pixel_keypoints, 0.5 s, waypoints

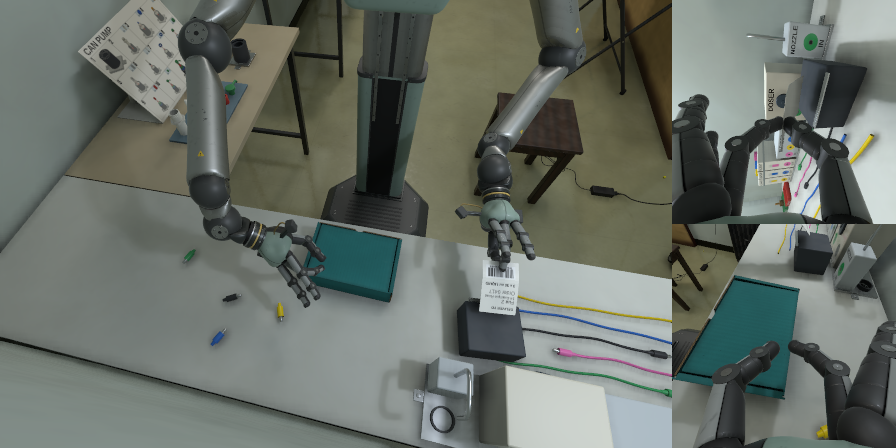R -41 89 781, 83 40 39, -5 75 -66, 9, tips 0 -14 145, 23 101 130, 0 13 146, -23 99 132. L 363 89 734, -9 94 -34, 7 34 94, 0, tips 0 7 144, 23 -87 140, 0 -6 146, -23 -87 141. Base. Camera 837, -4 -52 -86

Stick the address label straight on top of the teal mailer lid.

R436527500482546503481565497t500500500i500502499m500500500r500504496 L659482498661558498665555498t500490496i500509504m500516492r500508504 B500500500
